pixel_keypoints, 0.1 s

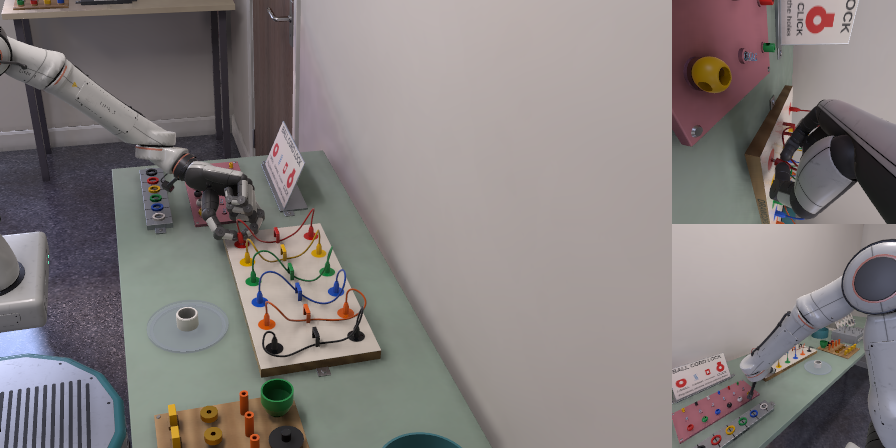R -211 33 1740, 30 90 -33, 94 -20 29, 0, tips 25 53 155, 26 79 157, 10 65 89, -14 61 79, -31 59 72. Base. Camera 1002, 4 -85 -53

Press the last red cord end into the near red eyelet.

R391450501398522501409518502t501511494i502488494m500500500r499500500l501500500 B500500500
